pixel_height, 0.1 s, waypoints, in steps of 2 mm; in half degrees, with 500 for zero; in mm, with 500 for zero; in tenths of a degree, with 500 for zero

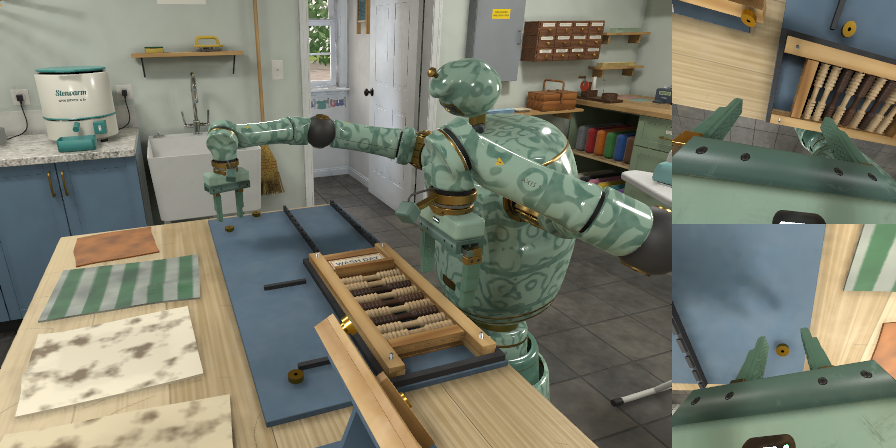R -293 459 1247, -1 100 1, -83 0 -56, 46. L 168 368 688, 0 100 0, -32 0 95, 110. Base. Camera 1420, 0 37 93, 100 1 0

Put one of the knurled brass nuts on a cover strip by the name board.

R229214481500500500500 L445280526500500502500 B501447500
